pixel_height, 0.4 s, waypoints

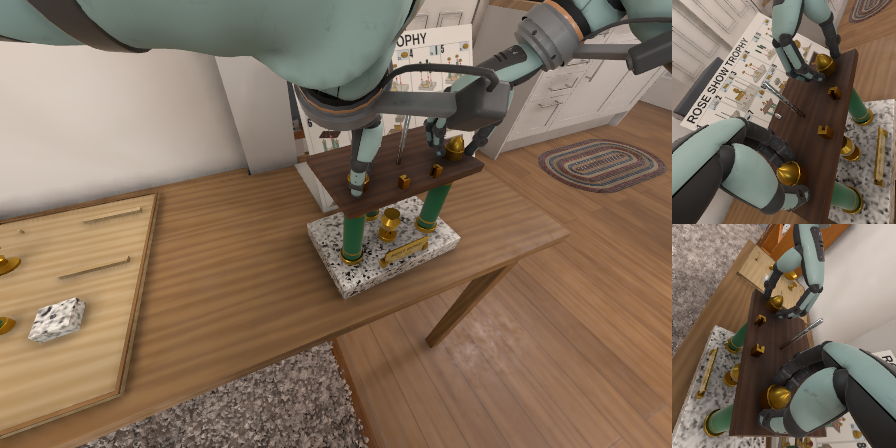R 161 177 302, 0 100 0, -100 0 9, 26, tips 13 20 105, 20 59 105, 5 58 105. L 27 177 235, 0 100 0, -17 0 -99, 26, tips 13 -20 105, 20 -58 105, 5 -58 105. Base. Head 0 21. Camera 369, 0 74 67, 100 0 0

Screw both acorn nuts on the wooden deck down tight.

R454146192500562500478t500503500i500495500m500497500 L358177192500557500478t499498500i500504500m500503500 B500500499
